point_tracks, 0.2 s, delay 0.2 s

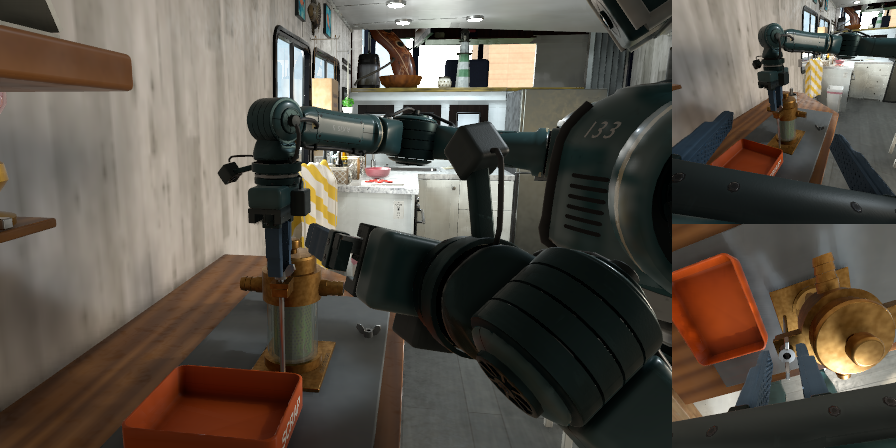R -83 60 742, 1 98 21, 22 -20 95, 28. L 40 24 424, -29 -12 95, 93 21 31, 110. Base. Camera 1316, 0 -98 -20
0: (276.3, 182.9, 0.717)
1: (273.2, 268.7, 0.719)
2: (283.8, 259.6, 0.765)
10: (457.1, 285.6, 0.311)
11: (449.0, 265.3, 0.445)
12: (310.0, 235.7, 0.404)
base: (0.000, 0.000, 0.000)

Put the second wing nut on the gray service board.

0: (277.1, 186.5, 0.721)
1: (271.7, 271.6, 0.724)
2: (286.8, 262.8, 0.767)
10: (457.2, 285.4, 0.311)
11: (449.0, 265.2, 0.445)
12: (310.1, 235.6, 0.404)
